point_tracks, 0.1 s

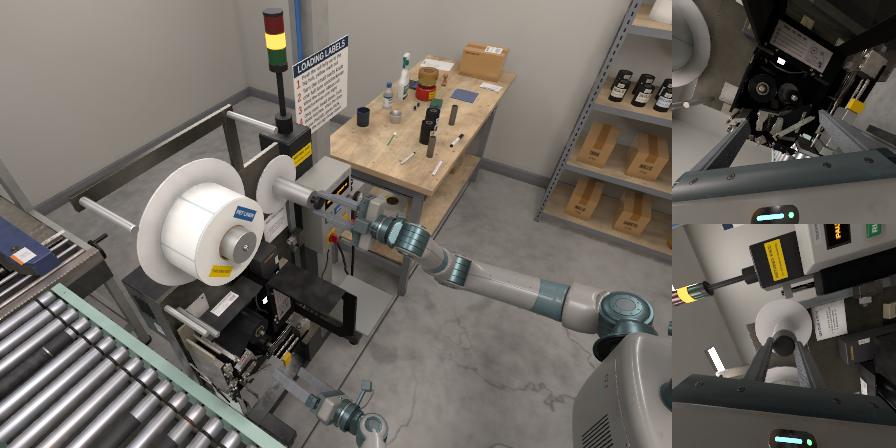R -39 -54 1049, -85 -36 39, -21 90 38, 39. L -121 399 1069, -79 -36 49, 39 30 87, 128. Base. Camera 2043, 0 -73 -69
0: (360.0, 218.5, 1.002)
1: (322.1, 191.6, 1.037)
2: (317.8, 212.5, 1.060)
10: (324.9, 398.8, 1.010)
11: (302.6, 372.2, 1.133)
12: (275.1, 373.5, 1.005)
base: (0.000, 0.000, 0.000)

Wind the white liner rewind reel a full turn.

0: (360.6, 217.7, 1.002)
1: (319.0, 195.3, 1.029)
2: (321.9, 207.0, 1.068)
10: (325.1, 398.8, 1.010)
11: (302.7, 372.3, 1.133)
12: (275.2, 373.5, 1.004)
